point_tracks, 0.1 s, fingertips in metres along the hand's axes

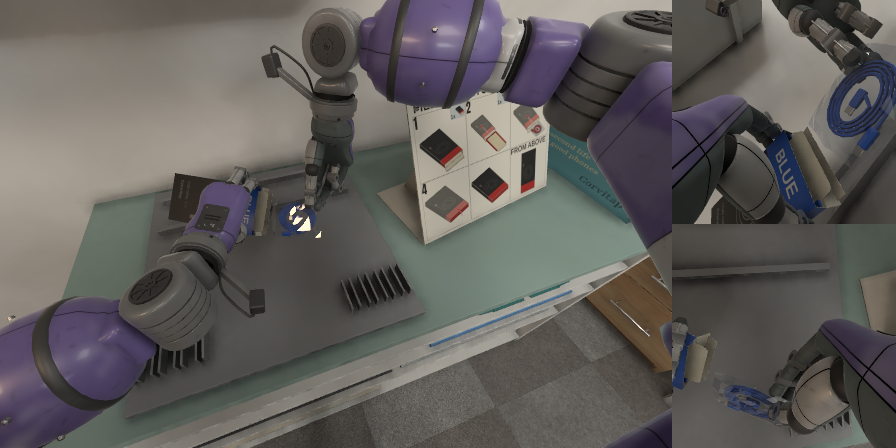R -39 -37 445, -27 96 8, 26 -1 97, 4, tips 15 36 124, 23 55 125, 7 55 125, -10 43 56. L -160 -25 473, -11 -5 99, -17 99 3, 82, tips 16 0 125, 23 -97 126, 6 -97 126, -10 -44 56. Base. Head -19 49. Camera 490, 0 -65 -76
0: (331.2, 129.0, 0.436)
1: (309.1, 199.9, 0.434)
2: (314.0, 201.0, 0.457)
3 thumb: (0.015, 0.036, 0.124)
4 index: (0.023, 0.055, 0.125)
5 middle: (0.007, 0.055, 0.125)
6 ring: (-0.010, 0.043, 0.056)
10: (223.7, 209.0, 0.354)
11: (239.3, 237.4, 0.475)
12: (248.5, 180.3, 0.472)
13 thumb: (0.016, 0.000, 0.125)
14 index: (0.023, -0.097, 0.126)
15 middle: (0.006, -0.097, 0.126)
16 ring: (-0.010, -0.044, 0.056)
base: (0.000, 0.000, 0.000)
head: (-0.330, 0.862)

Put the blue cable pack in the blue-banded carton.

0: (328.5, 128.3, 0.437)
1: (306.3, 199.0, 0.436)
2: (310.7, 200.1, 0.456)
3 thumb: (0.016, 0.053, 0.118)
4 index: (0.021, 0.045, 0.121)
5 middle: (0.006, 0.047, 0.120)
10: (223.6, 209.0, 0.354)
11: (239.9, 233.3, 0.474)
12: (247.8, 184.5, 0.472)
13 thumb: (0.017, -0.018, 0.126)
14 index: (0.023, -0.090, 0.127)
15 middle: (0.006, -0.088, 0.126)
